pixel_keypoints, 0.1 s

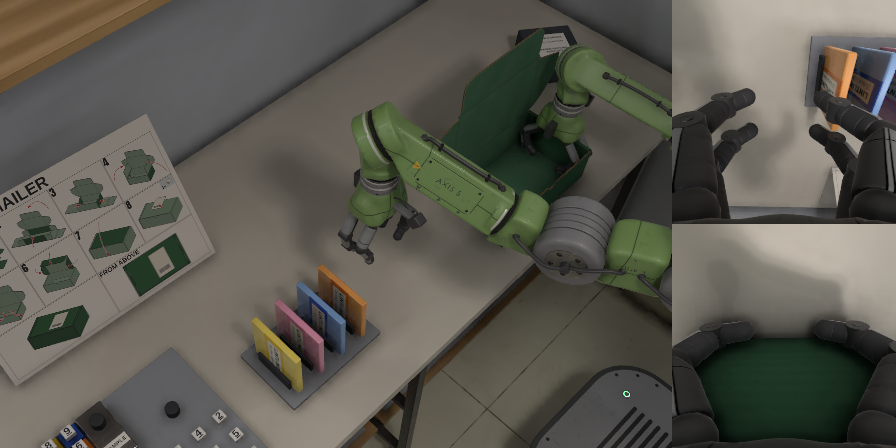R 451 -137 1655, -2 61 79, 70 58 -43, 48, tips 19 -32 131, 18 32 131, -18 33 130, -18 -32 130. L 67 25 1308, 1 60 80, -72 56 -41, 52, tips 19 34 146, 18 -34 147, -18 -34 147, -18 34 147. Base. Camera 1237, 0 -60 -80

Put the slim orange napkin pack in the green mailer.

R724350506697395506725423505t500499501i500501500m500502505r500492503 L537454499519542498550503500t500501500i500499500m500500500r500500500 B500500500
